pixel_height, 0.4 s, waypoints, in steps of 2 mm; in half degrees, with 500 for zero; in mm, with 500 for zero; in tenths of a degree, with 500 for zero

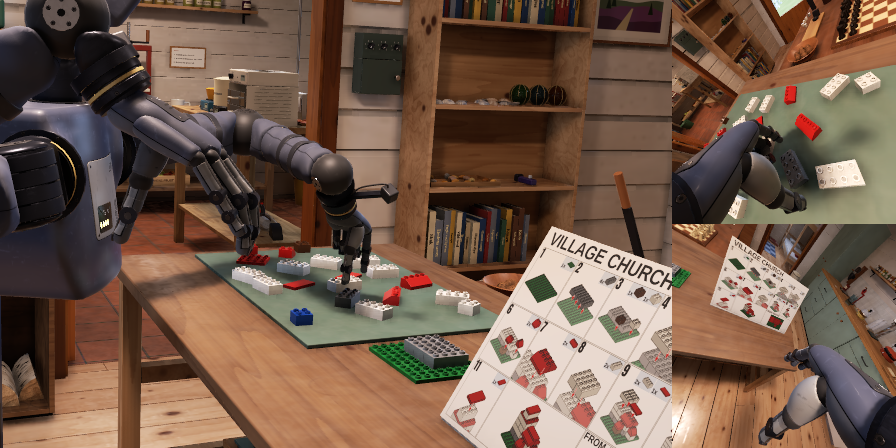R -134 186 852, 0 100 0, 100 0 -2, 96, tips 15 -12 123, 21 106 124, 4 106 125, -13 107 122, -28 104 102. L 59 419 1681, 1 100 0, -36 0 -93, 59, tips 15 3 124, 15 -97 126, 6 -44 74, -10 -40 66, -21 -40 59. Base. Camera 1295, 1 19 98, 100 -5 0

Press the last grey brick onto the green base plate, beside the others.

R182235554500500500500 L348278428501492501501t500500500i500501500m500500500r500500500l500501501 B500500500
